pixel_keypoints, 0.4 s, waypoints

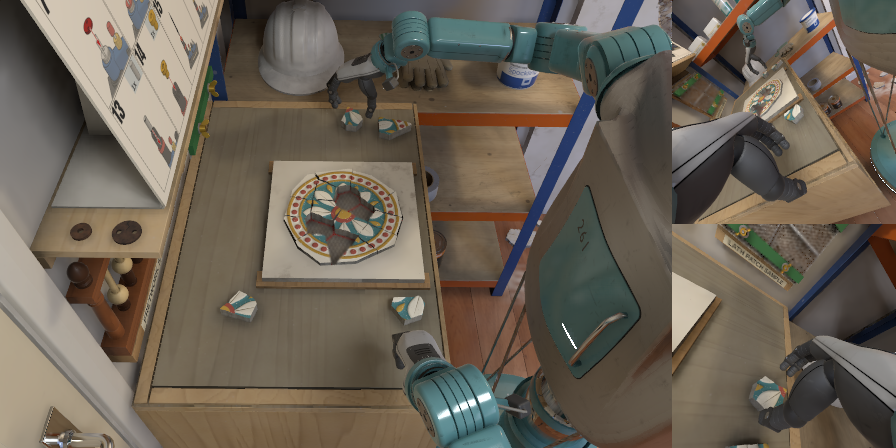R 35 -253 1195, -1 62 78, -89 -36 27, 63, tips 15 8 124, 21 86 125, 4 86 125. L 113 224 786, -1 62 78, 22 77 -60, 50, tips 15 -14 125, 21 -79 126, 4 -79 125. Base. Camera 842, 1 -62 -79

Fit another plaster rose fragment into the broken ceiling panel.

R517260505531337505500322503t500505500i500495500m500495500 L589676500585770498569697502t500500500i500499500m500500500
